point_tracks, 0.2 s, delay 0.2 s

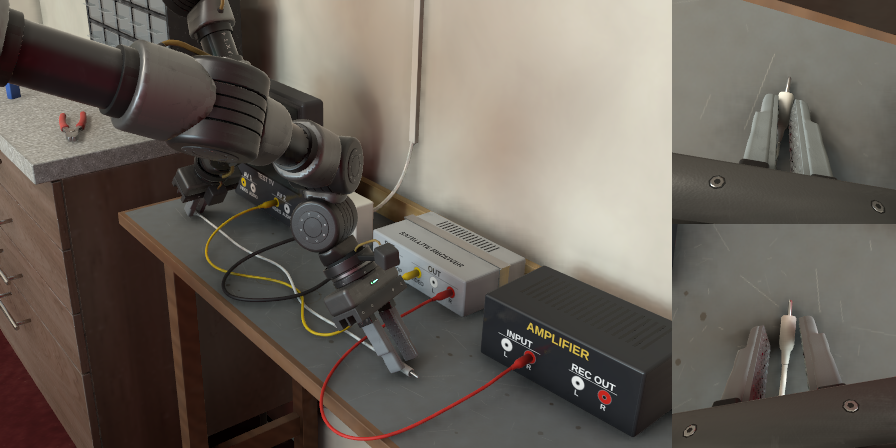R 87 177 1117, 49 87 2, -58 35 -74, 25. L -265 -31 1574, -36 52 77, 80 -26 55, 11. Camera 656, 0 -91 -42
0: (356.0, 277.3, 1.114)
1: (408.9, 347.7, 1.133)
2: (391.0, 363.4, 1.100)
10: (209.8, 170.2, 1.482)
11: (201.2, 204.5, 1.583)
12: (186.7, 208.5, 1.566)

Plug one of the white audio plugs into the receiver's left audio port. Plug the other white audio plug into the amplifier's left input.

0: (356.7, 281.0, 1.116)
1: (409.6, 351.3, 1.135)
2: (391.8, 367.1, 1.101)
10: (209.8, 170.2, 1.482)
11: (198.9, 205.2, 1.580)
12: (189.3, 207.9, 1.569)
